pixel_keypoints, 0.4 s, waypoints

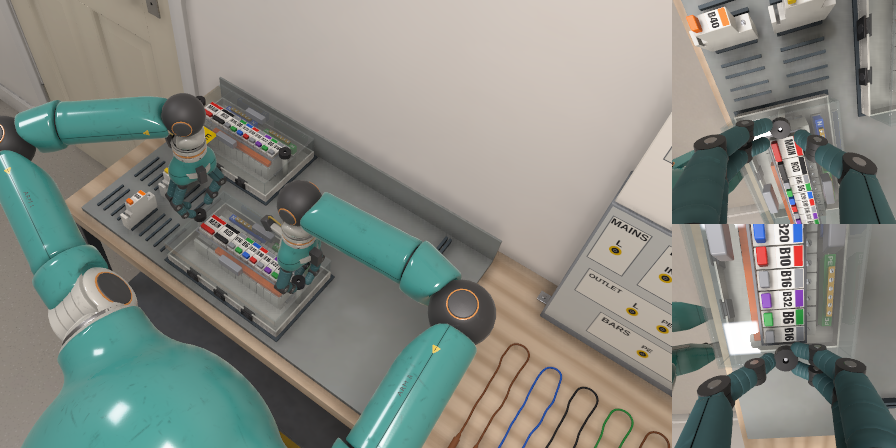R -70 105 1202, -6 59 81, 60 -62 50, 14, tips 0 -16 145, 12 15 146, -12 15 146. L -267 -41 1267, -6 60 80, 80 -45 39, 24, tips 0 19 143, 12 -20 146, -12 -23 145. Base. Camera 1126, 6 -59 -80

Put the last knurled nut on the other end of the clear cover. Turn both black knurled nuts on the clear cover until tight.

R461528500457584506466580496t500539474i500468482m500469483 L354394485373448488350466485t500506501i500498501m500499500 B500500500
